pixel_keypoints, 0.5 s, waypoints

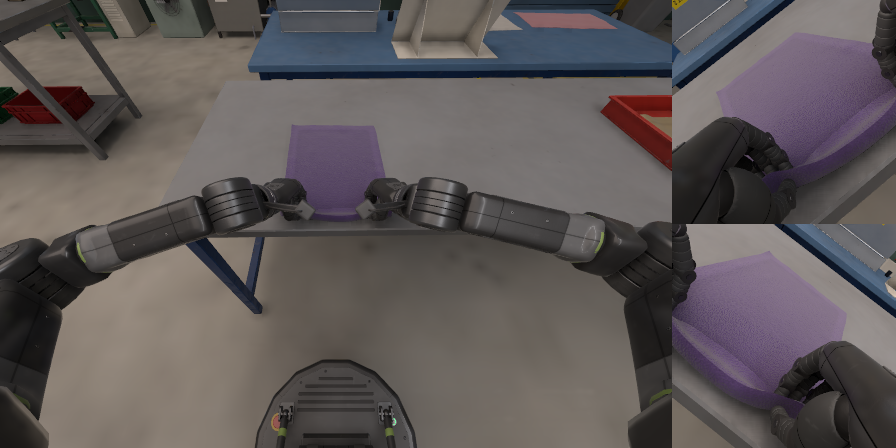R 85 -24 567, -15 48 86, -19 -87 45, 6, tips 17 44 119, 21 63 124, 4 65 124, -13 65 122, -27 67 110. L -88 -24 566, 15 47 87, -18 88 -45, 4, tips 17 -46 117, 21 -64 123, 4 -68 123, -13 -70 122, -28 -72 109. Base. Head 0 46. Camera 465, 0 -58 -81

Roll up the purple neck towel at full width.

R552436497538498488532470509t498480505i500507502m500506501r500504500l500504500 L444438499461493497463476502t498510505i500502501m500503501r500508500l500508500 B500500500
